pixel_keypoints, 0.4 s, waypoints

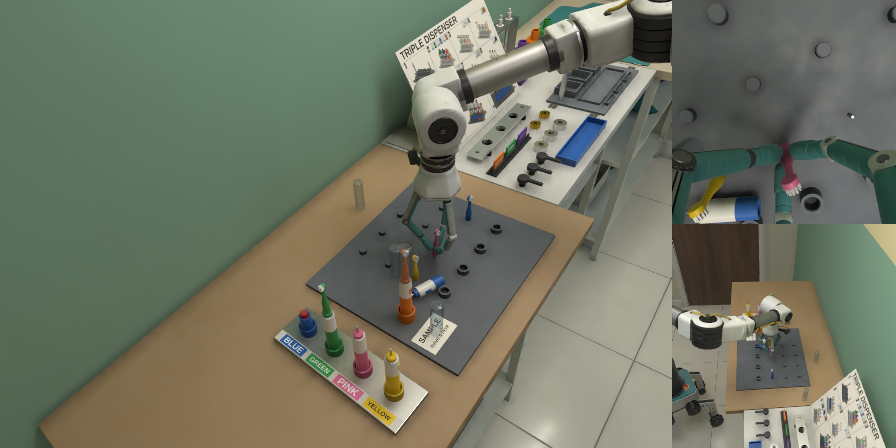R 199 44 984, 11 73 67, 99 -2 -15, 6, tips 0 -8 198, 10 6 199, -9 4 199. Base. Camera 1610, -11 -73 -67

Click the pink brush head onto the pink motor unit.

R593420440582494450603498440t500517493i474485487m526486487 B500500500
